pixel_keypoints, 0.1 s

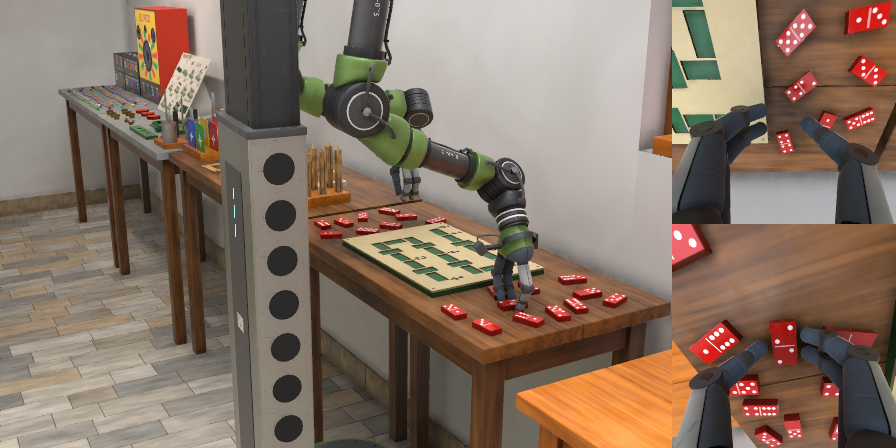R 349 149 1689, 2 96 29, -29 -27 92, 36, tips 0 -27 145, 12 26 146, -12 26 146. L 171 -81 2175, 2 96 29, -36 -26 90, 36, tips 0 27 145, 12 -26 147, -12 -26 147. Base. Camera 1452, -2 -96 -29

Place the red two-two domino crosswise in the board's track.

R677525500681618502669605498t500504500i500496500m500496500 L565382501560447500571455501t500500501i500500500m500500500
